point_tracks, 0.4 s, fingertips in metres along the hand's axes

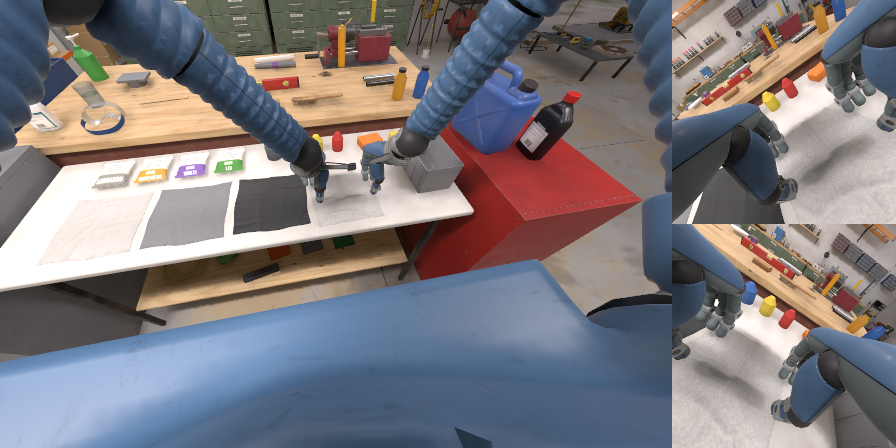R 137 -163 871, -1 57 82, -20 -80 56, 48, tips 26 38 198, 37 112 200, 7 112 200, -22 113 193. L -66 -132 856, 0 56 83, 13 82 -56, 60, tips 27 -33 197, 37 -118 200, 7 -121 199, -22 -119 194. Camera 1474, 0 -58 -81
0: (374.9, 155.8, 0.772)
1: (372.8, 187.4, 0.851)
2: (367.7, 175.1, 0.890)
3 thumb: (0.026, 0.038, 0.198)
4 index: (0.037, 0.112, 0.200)
5 middle: (0.007, 0.112, 0.200)
6 ring: (-0.022, 0.113, 0.193)
10: (315.3, 163.8, 0.757)
11: (318.6, 196.3, 0.833)
12: (316.8, 180.9, 0.878)
13 thumb: (0.027, -0.033, 0.197)
14 index: (0.037, -0.118, 0.200)
15 middle: (0.007, -0.121, 0.199)
16 ring: (-0.022, -0.119, 0.194)

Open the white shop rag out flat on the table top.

0: (374.9, 155.9, 0.772)
1: (372.8, 187.4, 0.852)
2: (367.7, 175.1, 0.890)
3 thumb: (0.027, 0.038, 0.198)
4 index: (0.037, 0.113, 0.200)
10: (315.3, 163.2, 0.753)
11: (318.6, 194.7, 0.833)
12: (316.9, 181.5, 0.872)
13 thumb: (0.026, -0.038, 0.197)
14 index: (0.037, -0.112, 0.200)
15 middle: (0.007, -0.112, 0.199)
16 ring: (-0.022, -0.113, 0.194)
